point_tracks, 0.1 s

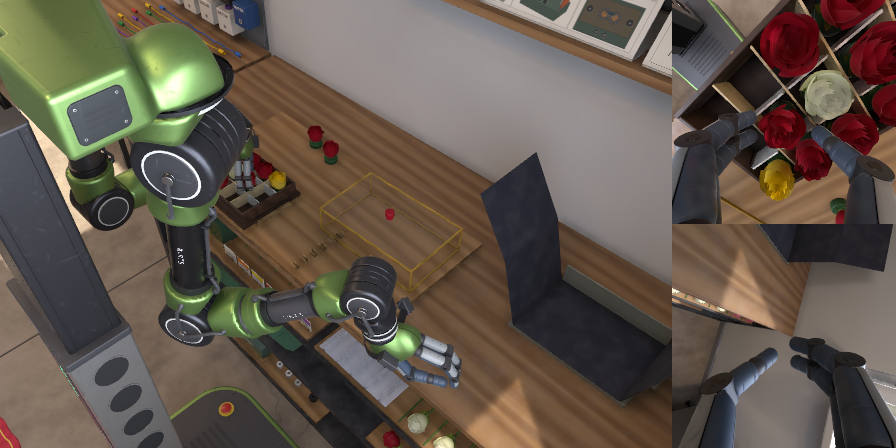R 182 254 1033, 78 56 28, 57 -45 -68, 13, tips 0 -15 146, 12 14 146, -12 14 147. L -235 -128 1669, 3 70 71, 4 -71 70, 59, tips 0 39 145, 12 -38 147, -12 -37 146. Base. Camera 1164, -3 -70 -71
0: (390.2, 339.5, 0.999)
1: (438.0, 379.1, 1.044)
2: (451.6, 373.6, 1.021)
3: (0.000, -0.015, 0.146)
4: (0.012, 0.014, 0.146)
5: (-0.012, 0.014, 0.147)
10: (241.2, 139.6, 1.584)
11: (249.3, 165.7, 1.697)
12: (245.1, 185.2, 1.641)
13: (0.000, 0.039, 0.145)
14: (0.012, -0.038, 0.147)
15: (-0.012, -0.037, 0.146)
base: (0.000, 0.000, 0.000)

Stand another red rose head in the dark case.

0: (390.3, 339.5, 0.999)
1: (438.1, 379.1, 1.044)
2: (451.5, 373.6, 1.022)
10: (241.2, 139.5, 1.584)
11: (249.5, 164.8, 1.699)
12: (245.0, 186.0, 1.639)
13: (0.000, 0.042, 0.145)
14: (0.012, -0.041, 0.147)
15: (-0.012, -0.040, 0.146)
